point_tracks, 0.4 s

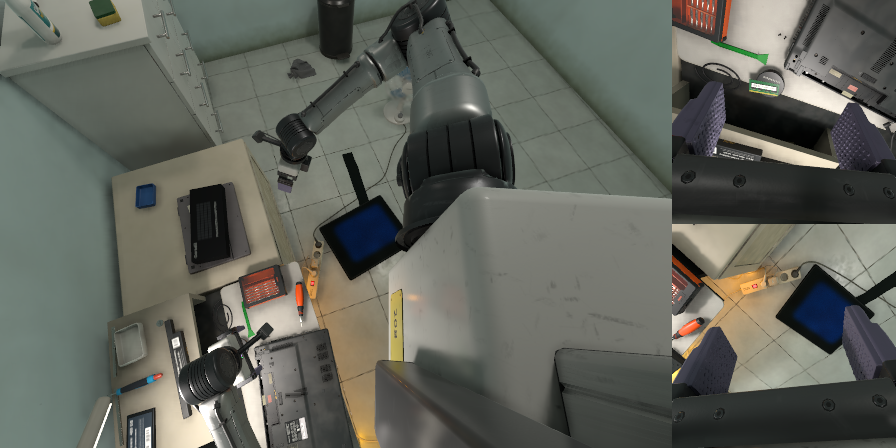R -133 -149 778, -24 32 92, 23 -90 38, 94. L -225 314 655, 5 22 98, 48 85 -21, 94. Base. Camera 972, 0 -36 -93
0: (293.2, 148.1, 0.668)
1: (283.4, 188.5, 0.756)
2: (295.0, 156.3, 0.799)
10: (221.2, 365.2, 0.538)
11: (253.5, 372.8, 0.643)
12: (234.4, 328.8, 0.667)
base: (0.000, 0.000, 0.000)

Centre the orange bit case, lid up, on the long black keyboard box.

0: (294.8, 148.8, 0.670)
1: (281.5, 184.5, 0.755)
2: (288.4, 165.5, 0.789)
10: (220.5, 373.3, 0.534)
11: (249.1, 363.4, 0.651)
12: (239.4, 334.1, 0.656)
